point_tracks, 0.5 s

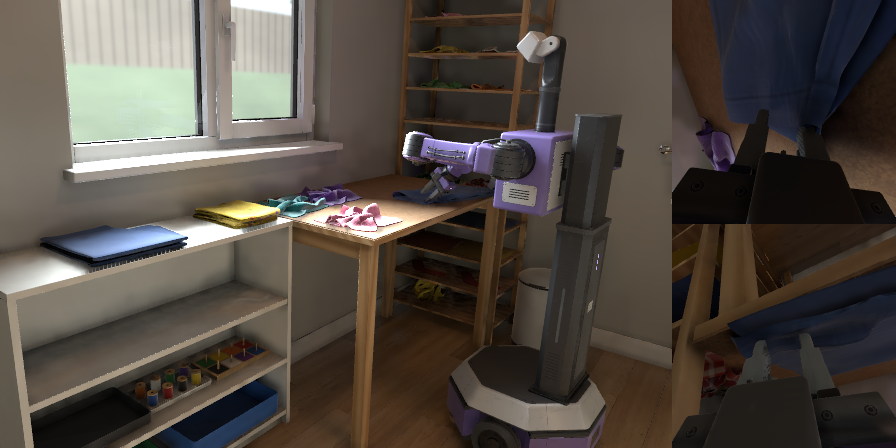R 701 -170 2420, -40 70 59, -79 7 -61, 34. L 365 -115 2181, -54 57 62, 38 82 -43, 33. Base. Camera 1243, 3 -97 -25
0: (508.6, 163.9, 2.349)
1: (496.5, 184.4, 2.436)
2: (489.1, 184.8, 2.403)
10: (446.2, 175.6, 2.107)
11: (429.3, 199.7, 2.169)
12: (423.3, 189.1, 2.192)
base: (0.000, 0.000, 0.000)

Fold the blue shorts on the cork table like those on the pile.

0: (514.4, 162.7, 2.332)
1: (502.1, 183.4, 2.420)
2: (494.7, 183.8, 2.387)
10: (455.7, 176.1, 2.082)
11: (438.7, 201.0, 2.143)
12: (432.3, 190.1, 2.168)
